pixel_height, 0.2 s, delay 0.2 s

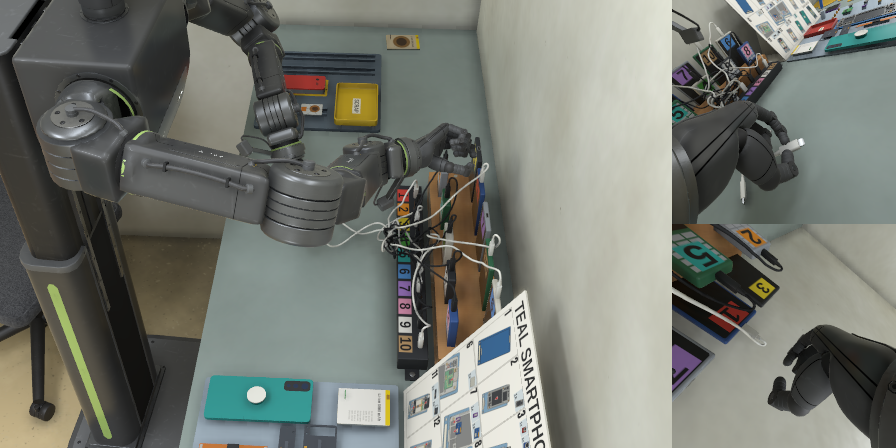R 240 876 1022, 96 14 -23, 23 0 97, 9, tips 14 24 90, 15 55 91, 5 36 63, -8 34 56, -18 33 50. L -73 1054 1054, -17 96 -22, -72 3 69, 2, tips 15 -28 91, 18 -47 92, 6 -38 53, -9 -36 47, -18 -35 43. Base. Camera 1109, 0 71 71, 100 0 0

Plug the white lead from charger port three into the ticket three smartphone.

R476160233500500500499t500500501i500500500m500500500r500500499l501500499 L304208077508538487498t502493497i499507496m500500500r500501500l500500500 B500500500
